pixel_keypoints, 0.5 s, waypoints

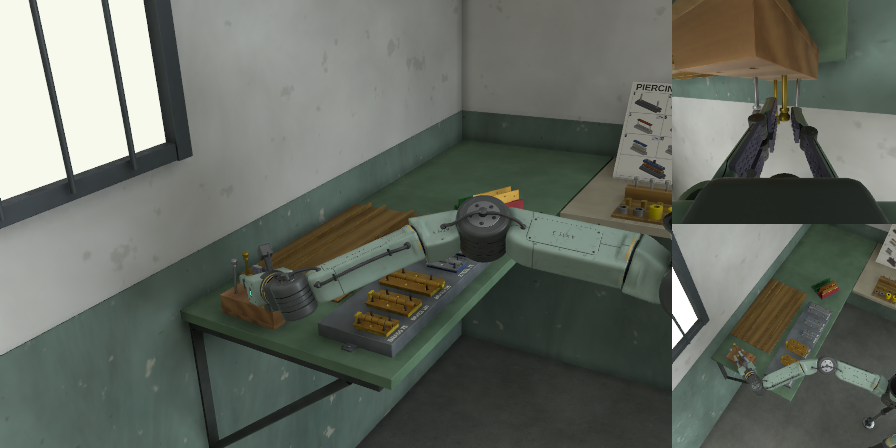R -176 114 1518, -41 -7 91, -89 22 -39, 18. Base. Camera 768, -6 -92 -38

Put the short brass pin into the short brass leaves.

R434592500422577499410582501 B500500500
